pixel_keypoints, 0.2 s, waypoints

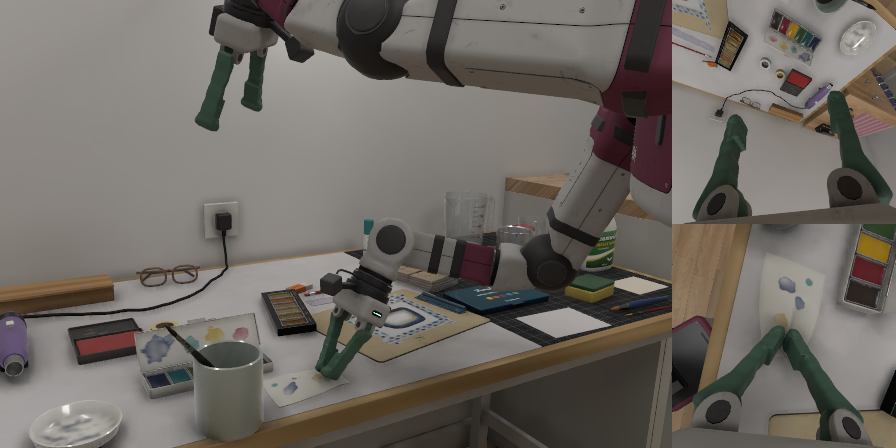R -10 213 887, -45 89 -6, -50 -20 84, 1. L -136 -149 782, -28 83 48, -36 37 -86, 100. Camera 1169, 2 -98 -22

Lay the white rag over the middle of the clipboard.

R528603500497717498488707502 L415193501371344501417315501
